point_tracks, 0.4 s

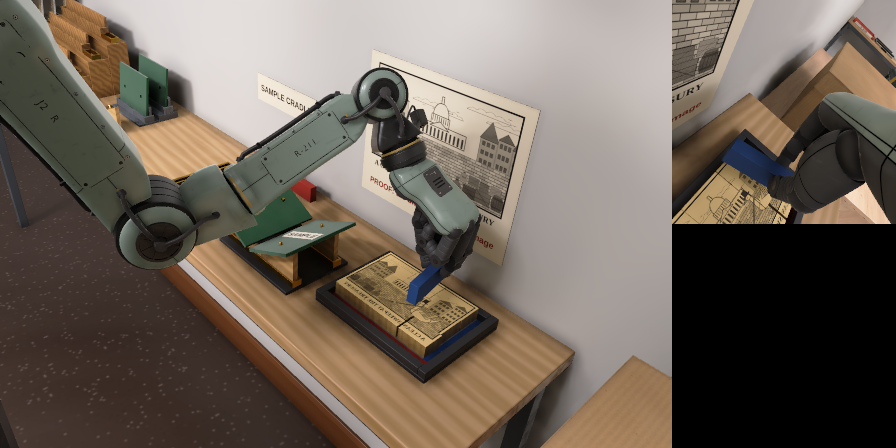R 151 58 887, -6 83 56, 76 40 -51, 2, tips 19 41 148, 21 71 150, 8 54 76, -14 52 67. Base. Camera 646, 5 -84 -55
0: (449.7, 193.1, 0.820)
1: (430.1, 258.8, 0.893)
2: (442.8, 265.2, 0.882)
3: (0.019, 0.041, 0.148)
4: (0.021, 0.071, 0.150)
5: (0.008, 0.054, 0.076)
6: (-0.014, 0.052, 0.067)
base: (0.000, 0.000, 0.000)

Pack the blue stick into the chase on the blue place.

0: (481.1, 230.2, 0.793)
1: (459.8, 295.3, 0.865)
2: (470.9, 302.4, 0.853)
3: (0.021, 0.054, 0.144)
4: (0.023, 0.058, 0.146)
